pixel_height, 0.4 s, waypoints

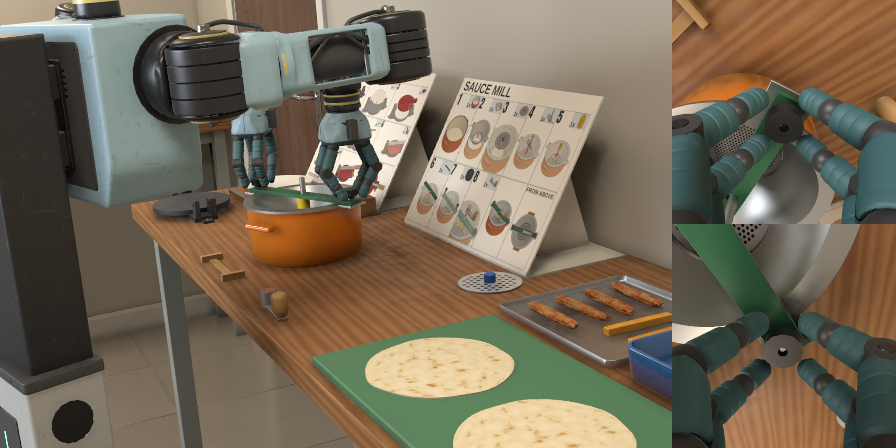R -7 362 1598, 0 100 1, 96 0 29, 18, tips 19 -17 131, 19 17 131, -19 17 131, -19 -17 131. L -174 360 1749, 0 100 0, 25 0 97, 18, tips 19 17 131, 19 -17 131, -19 -18 131, -19 17 131. Base. Camera 490, -2 25 97, 100 8 0

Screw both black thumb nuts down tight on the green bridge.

R348188129500384500497t500503500i500497500m500497500r500502500 L257177129500385500497t500497500i500503500m500503500r500497500 B500500500
